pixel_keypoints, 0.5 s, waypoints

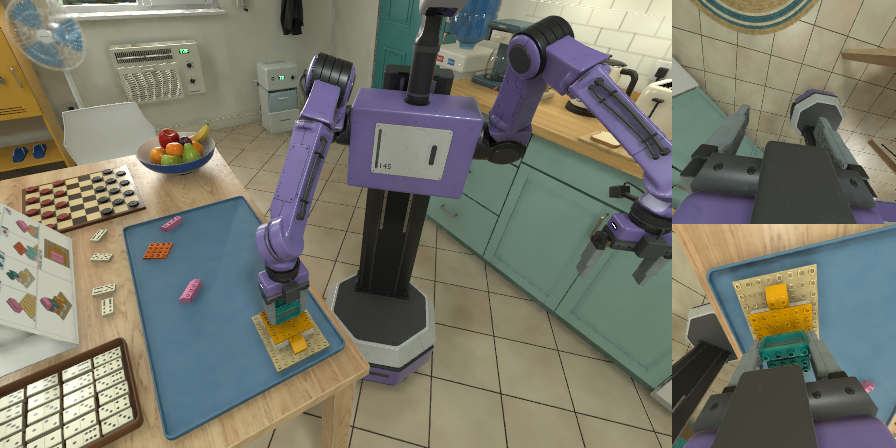R -112 193 782, -4 78 62, -86 29 -42, 63. L 542 95 683, -3 79 62, -98 -14 12, 94. Base. Camera 720, 3 -78 -62

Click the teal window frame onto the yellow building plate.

R447580516464625511436644518 L809499500 B500500500
